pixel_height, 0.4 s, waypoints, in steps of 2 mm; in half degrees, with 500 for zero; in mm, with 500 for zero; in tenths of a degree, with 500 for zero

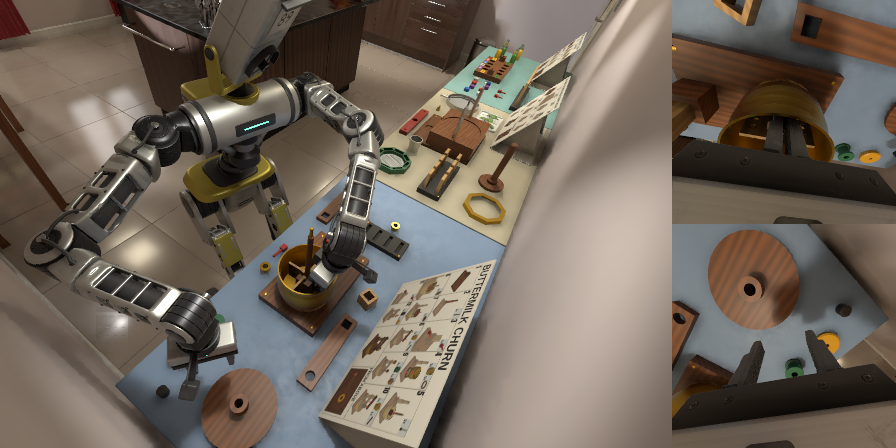R -168 699 221, 0 100 0, -95 0 -31, 58. L 45 696 422, -18 98 12, -57 0 -82, 5. Base. Camera 1581, 9 74 66, 99 -12 0

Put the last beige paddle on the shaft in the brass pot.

R212362441 L320283439500500500495 B500500500
